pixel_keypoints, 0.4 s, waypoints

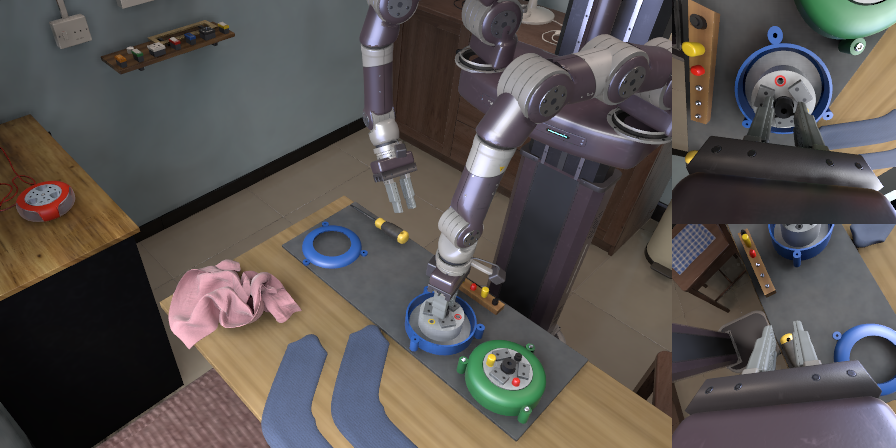R 165 -44 1320, 28 95 12, -89 31 -34, 27. L 227 172 1153, -1 75 66, -57 54 -62, 31. Base. Camera 976, 0 -75 -67

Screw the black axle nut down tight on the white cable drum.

R553400500 L614561500611633498600607502 B500500500
